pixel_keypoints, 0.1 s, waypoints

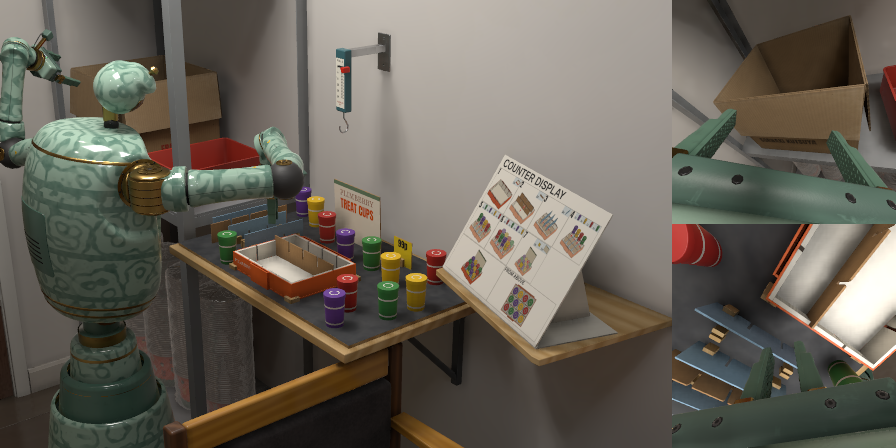R -172 -19 2614, 1 93 36, -9 36 -93, 26. L -828 -472 2922, 45 9 89, 60 71 -37, 110. Base. Camera 1033, -1 -93 -36

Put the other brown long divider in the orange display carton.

R428418516429475516430483517 L203256500242290500221249500
